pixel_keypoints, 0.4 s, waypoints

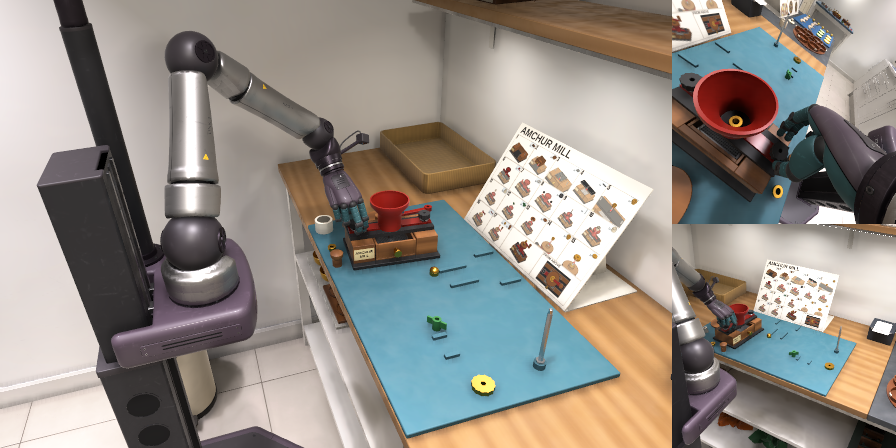R 50 0 1247, 18 82 54, 36 46 -81, 37, tips 10 18 124, 24 70 126, 6 70 125, -10 41 66, -21 40 59. Base. Camera 748, -5 -86 -51

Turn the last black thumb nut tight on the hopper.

R520440487524497485532511491t507504501i500500500m500500500l499500499 B500500499
